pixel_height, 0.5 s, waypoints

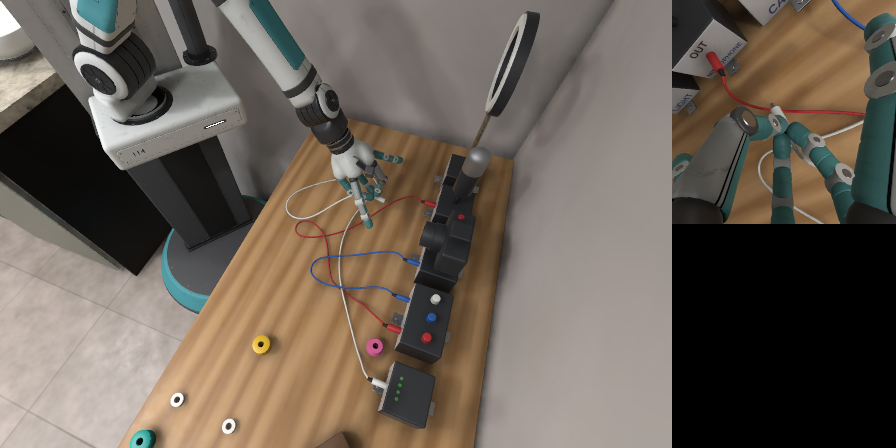R 85 641 490, 50 84 -21, -76 54 36, 5, tips 0 -9 144, 98 -32 140, 8 6 146, -9 9 146, -103 -33 138. Camera 719, -1 85 53, 100 1 0

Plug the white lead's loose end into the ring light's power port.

R396168070488493487495t500500500i500500500m497500499r504498498l498500499
